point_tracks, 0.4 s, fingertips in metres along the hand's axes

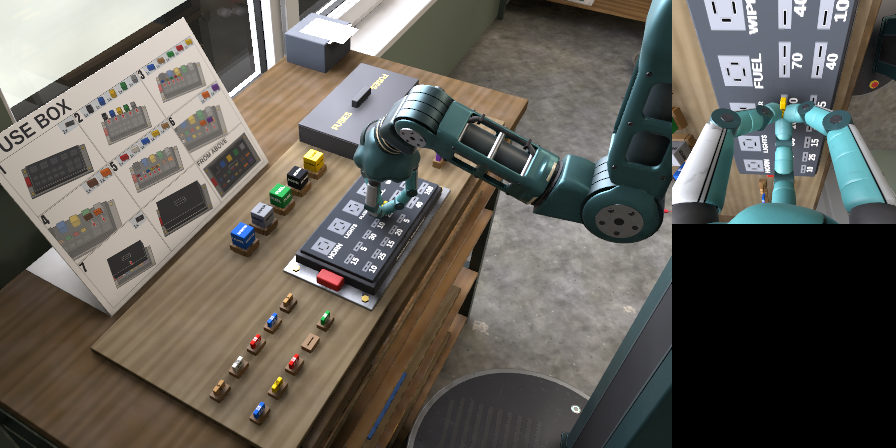R 76 -28 999, -1 68 74, 51 64 -58, 0, tips 0 -11 151, 7 4 150, -6 3 150. Base. Camera 756, -1 -70 -71
0: (386.7, 150.3, 0.911)
1: (377.8, 202.3, 1.005)
2: (384.6, 210.0, 0.993)
3 thumb: (0.000, -0.011, 0.151)
4 index: (0.007, 0.004, 0.150)
5 middle: (-0.006, 0.003, 0.150)
base: (0.000, 0.000, 0.000)

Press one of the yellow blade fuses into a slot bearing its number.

0: (386.5, 154.4, 0.918)
1: (378.3, 206.0, 1.012)
2: (384.9, 213.5, 1.001)
3 thumb: (0.000, 0.001, 0.145)
4 index: (-0.008, -0.004, 0.140)
5 middle: (0.008, -0.004, 0.141)
